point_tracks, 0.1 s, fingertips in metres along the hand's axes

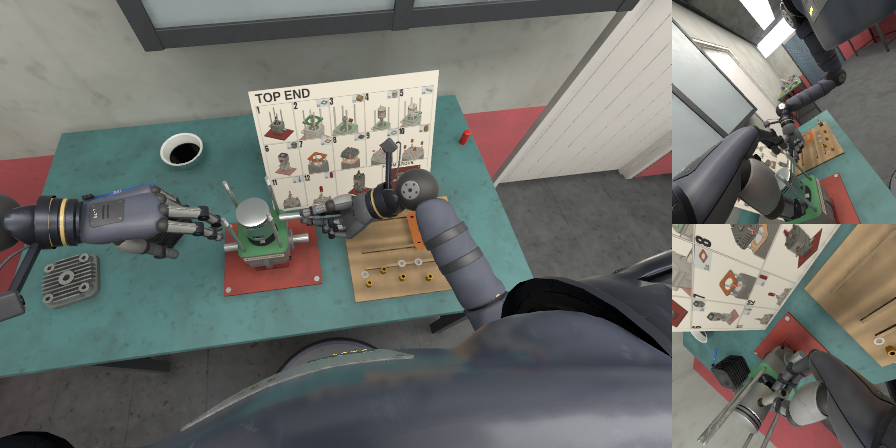R -58 -19 642, -99 12 -6, -2 29 96, 6, tips 15 36 124, 24 57 125, 7 58 126, -10 43 56, -22 42 51. L -221 28 489, 41 31 86, -87 41 27, 74, tips 15 -2 125, 24 -91 125, 6 -91 125, -10 -40 66, -21 -39 60. Base. Head -16 63. Camera 732, 0 -45 -89
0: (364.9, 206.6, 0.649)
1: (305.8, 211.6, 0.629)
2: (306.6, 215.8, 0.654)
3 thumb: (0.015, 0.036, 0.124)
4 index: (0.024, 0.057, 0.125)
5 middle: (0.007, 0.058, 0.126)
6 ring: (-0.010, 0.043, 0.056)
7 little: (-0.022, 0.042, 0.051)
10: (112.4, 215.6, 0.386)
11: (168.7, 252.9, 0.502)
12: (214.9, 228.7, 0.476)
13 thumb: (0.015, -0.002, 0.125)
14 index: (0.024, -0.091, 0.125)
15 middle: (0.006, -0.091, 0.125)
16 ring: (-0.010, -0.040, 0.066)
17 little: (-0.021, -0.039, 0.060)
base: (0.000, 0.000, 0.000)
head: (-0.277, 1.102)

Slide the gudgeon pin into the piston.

0: (362.0, 206.8, 0.648)
1: (302.9, 212.5, 0.632)
2: (303.7, 215.7, 0.651)
3 thumb: (0.015, 0.046, 0.121)
4 index: (0.023, 0.051, 0.123)
5 middle: (0.006, 0.053, 0.124)
7 little: (-0.021, 0.041, 0.051)
10: (112.4, 215.7, 0.386)
11: (168.6, 253.0, 0.502)
12: (215.0, 228.8, 0.476)
13 thumb: (0.015, -0.001, 0.125)
14 index: (0.023, -0.091, 0.125)
15 middle: (0.006, -0.092, 0.125)
16 ring: (-0.010, -0.040, 0.065)
head: (-0.278, 1.102)
